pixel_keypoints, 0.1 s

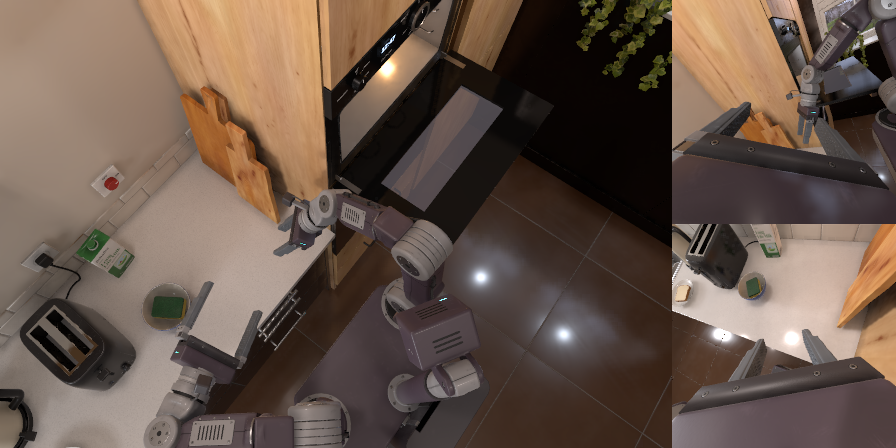R -145 42 1295, -55 34 76, 11 -88 47, 62. L -206 157 969, 31 -81 49, 71 54 45, 110. Camera 1554, -1 -36 -93

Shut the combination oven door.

R488484490460527490464490488 L370701500421638500369592500
